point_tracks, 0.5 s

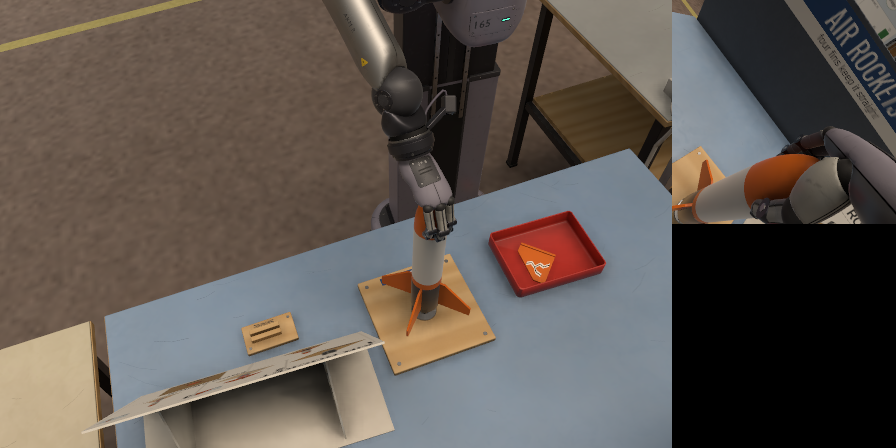R 148 -9 888, 9 59 80, 39 72 -57, 41, tips 13 12 104, 18 65 106, 3 66 106, -10 59 102. Base. Camera 1780, -8 -59 -80
0: (436.7, 164.1, 0.792)
1: (423.2, 203.0, 0.905)
2: (442.6, 231.9, 0.870)
3: (0.013, 0.012, 0.104)
4: (0.018, 0.065, 0.106)
5: (0.003, 0.066, 0.106)
6: (-0.010, 0.059, 0.102)
base: (0.000, 0.000, 0.000)

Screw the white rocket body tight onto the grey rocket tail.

0: (435.8, 164.8, 0.791)
1: (436.6, 207.1, 0.899)
2: (426.2, 229.7, 0.876)
3: (0.015, 0.044, 0.095)
4: (0.017, 0.044, 0.100)
5: (0.004, 0.053, 0.102)
6: (-0.010, 0.055, 0.101)
base: (0.000, 0.000, 0.001)
